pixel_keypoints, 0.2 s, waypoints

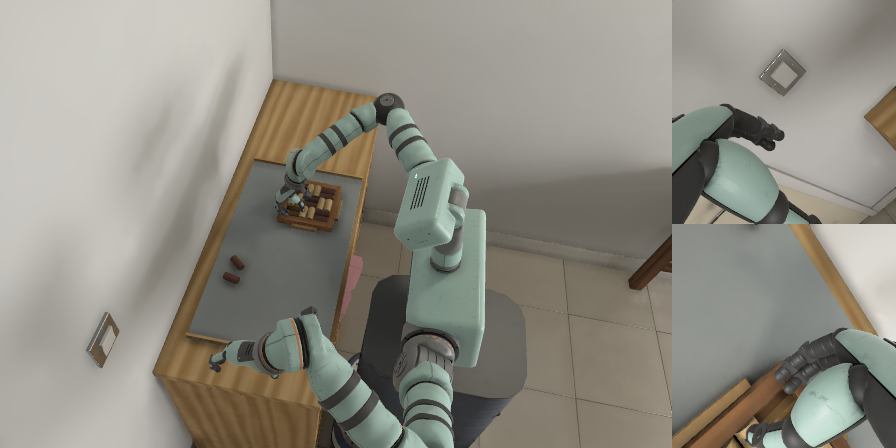R -129 -41 1647, 33 57 75, -94 18 28, 40, tips 13 13 105, 18 66 105, 4 65 106. L -157 254 941, -7 61 79, 98 18 -6, 81, tips 13 10 103, 18 -89 104, 3 -90 105. Base. Camera 1367, 7 -60 -80

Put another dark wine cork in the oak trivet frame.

R419482450437508468422520453t500500500i500499500m500500500 L404670500437723500382706500
